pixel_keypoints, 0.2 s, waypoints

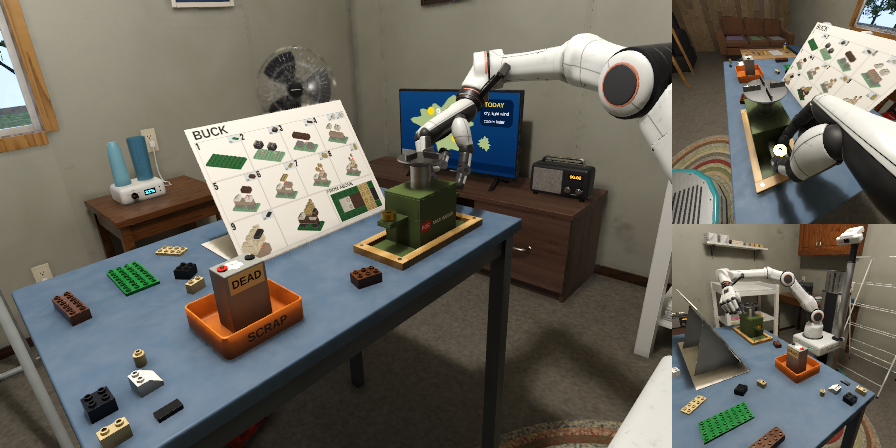R 245 -92 972, 10 99 -13, -100 9 -3, 11, tips 21 44 177, 23 91 178, 7 62 105, -14 57 94, -30 55 85. Base. Camera 398, -9 -92 -37

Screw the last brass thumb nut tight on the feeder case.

R603357501615436500604437501t500499500i500494500m500500500r500499499l500500500 B500500500
